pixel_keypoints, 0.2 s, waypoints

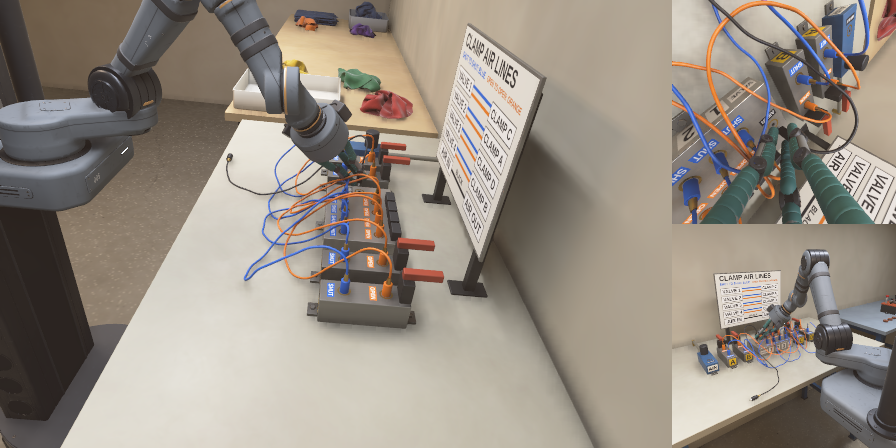R 45 -109 996, 46 40 79, -23 -81 54, 17. Base. Camera 1362, 10 -83 -54

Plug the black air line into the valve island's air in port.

R494389504520436509518425499 B500500500
